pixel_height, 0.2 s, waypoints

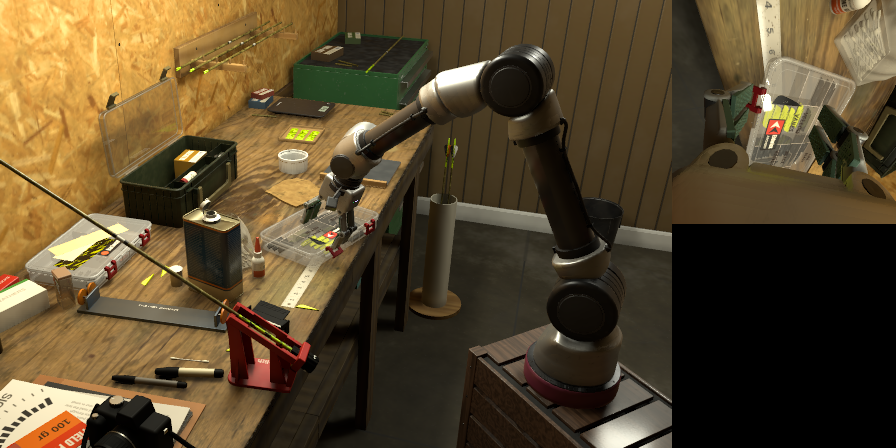R -9 769 1475, -31 92 22, -75 -38 54, 84. Camera 852, 1 46 89, 100 -2 0

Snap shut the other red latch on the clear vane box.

R323235063500501500500
